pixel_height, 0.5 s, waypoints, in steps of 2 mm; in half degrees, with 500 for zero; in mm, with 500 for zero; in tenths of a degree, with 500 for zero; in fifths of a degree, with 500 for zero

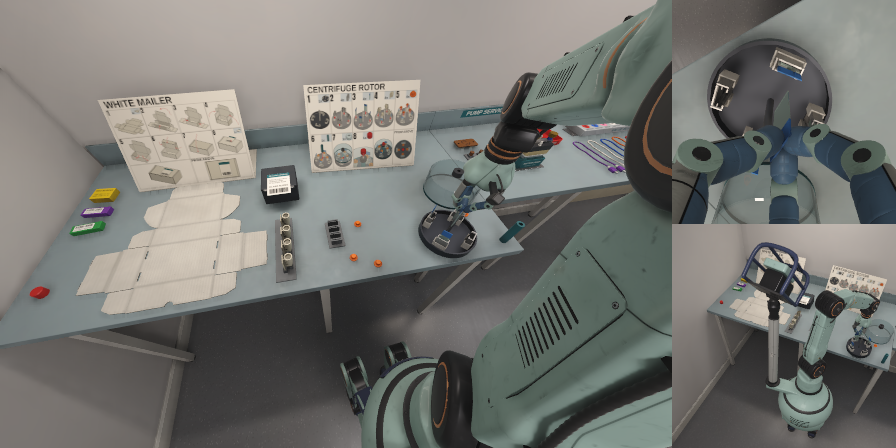R 322 421 374, 0 100 0, -69 0 72, 0, tips 0 -9 147, 6 4 146, -6 4 146. Base. Head -17 53. Camera 1477, 0 80 60, 100 0 0

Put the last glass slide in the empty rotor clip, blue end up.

R489218510499484498501t500509495i493492495m509491493
